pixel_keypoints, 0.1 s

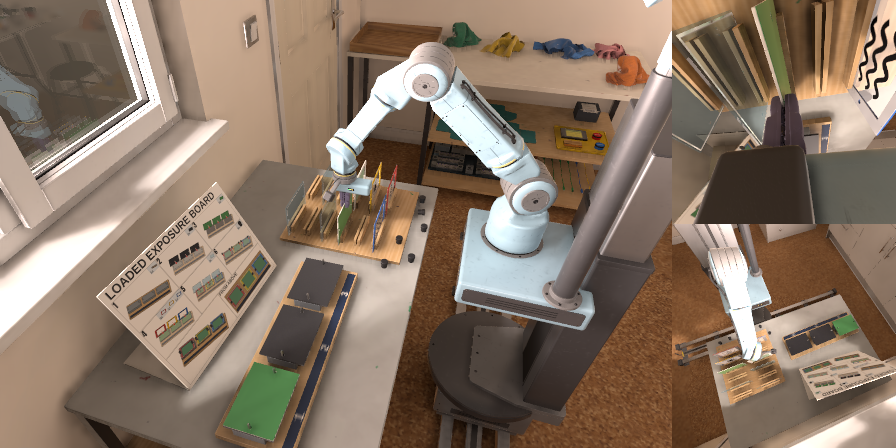R 26 -64 1324, 1 76 65, 96 18 -23, 2. Base. Camera 1665, -1 -76 -65

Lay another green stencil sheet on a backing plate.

R508408489505458489510459490 B500500500
